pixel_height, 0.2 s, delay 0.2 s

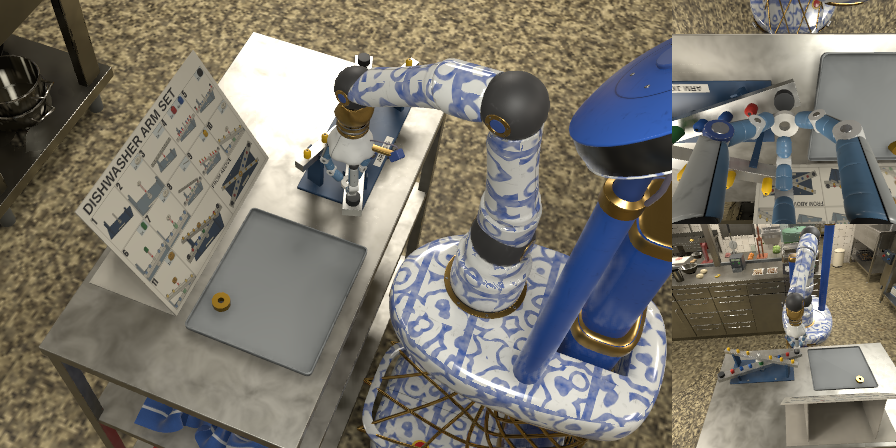R 60 1234 948, -1 100 -1, -79 -1 -61, 25, tips 0 -21 146, 19 11 146, -16 9 146. Base. Camera 1360, 2 83 56, 100 -3 0

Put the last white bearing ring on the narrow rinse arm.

R354129164501500500485t500506498i492495496m507497498 B500500500
